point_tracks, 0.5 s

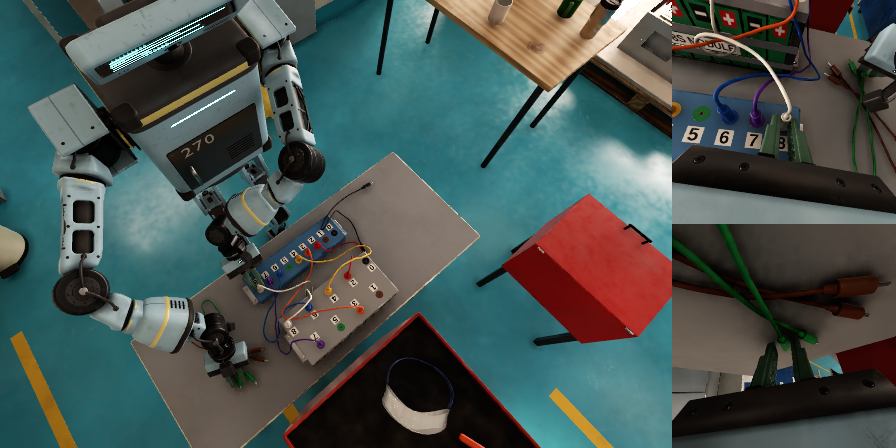R -284 452 1030, 16 84 51, 95 -27 14, 20. L -240 187 1092, 40 81 42, -82 52 -23, 11. Base. Camera 1149, 2 -39 -92
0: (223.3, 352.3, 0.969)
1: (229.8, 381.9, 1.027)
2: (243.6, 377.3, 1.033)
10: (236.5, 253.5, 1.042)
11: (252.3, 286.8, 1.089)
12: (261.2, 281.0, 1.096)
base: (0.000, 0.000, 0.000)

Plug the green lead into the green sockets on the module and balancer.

0: (223.0, 351.8, 0.968)
1: (232.9, 380.3, 1.028)
2: (239.8, 378.0, 1.031)
10: (235.7, 252.3, 1.038)
11: (249.5, 287.1, 1.084)
12: (262.7, 278.6, 1.094)
